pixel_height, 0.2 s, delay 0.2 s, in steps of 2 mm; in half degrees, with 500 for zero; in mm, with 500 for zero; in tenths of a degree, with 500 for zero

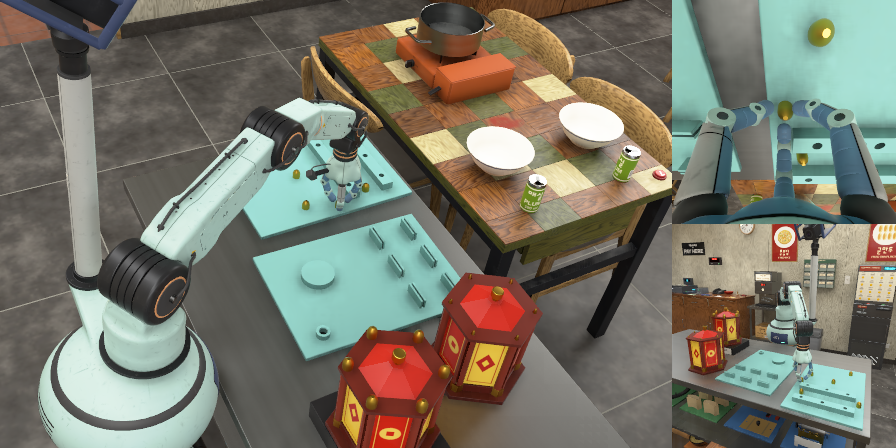R 116 1328 1480, 1 100 1, 4 -1 100, 26, tips 0 -22 146, 17 10 147, -18 11 147. Base. Camera 2186, 5 69 72, 100 -8 0

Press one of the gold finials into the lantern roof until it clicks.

R339200428500500500475t500507500i492495500m507496500 B500500500
